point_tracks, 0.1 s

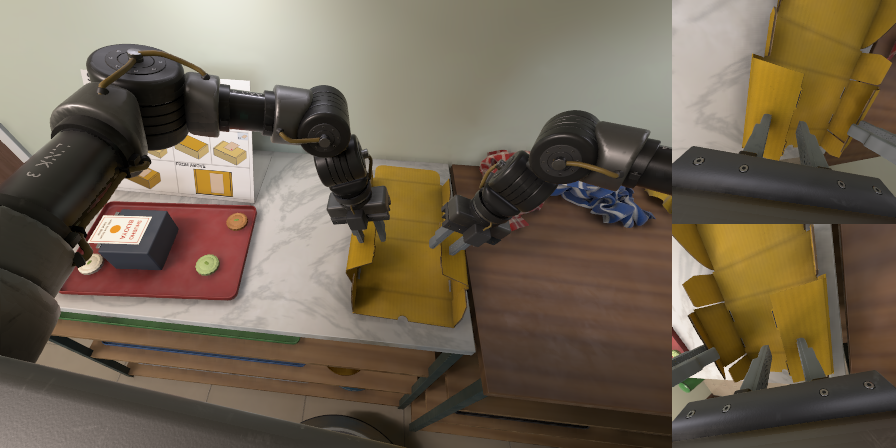R 223 44 672, -32 53 78, 93 32 17, 36. L 74 24 686, 32 61 72, 93 -8 -35, 36. Base. Head 11 53. Camera 669, 0 -60 -80
0: (483.1, 211.9, 0.578)
1: (431.4, 240.1, 0.667)
2: (455.4, 248.4, 0.677)
10: (354.4, 196.2, 0.599)
11: (383.5, 233.6, 0.676)
12: (357.6, 235.4, 0.696)
base: (0.000, 0.000, 0.000)
head: (0.190, 0.923)

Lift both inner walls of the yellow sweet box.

0: (490.9, 201.8, 0.557)
1: (438.8, 233.7, 0.648)
2: (464.3, 241.6, 0.656)
10: (352.6, 186.0, 0.579)
11: (380.3, 226.2, 0.659)
12: (353.5, 227.6, 0.677)
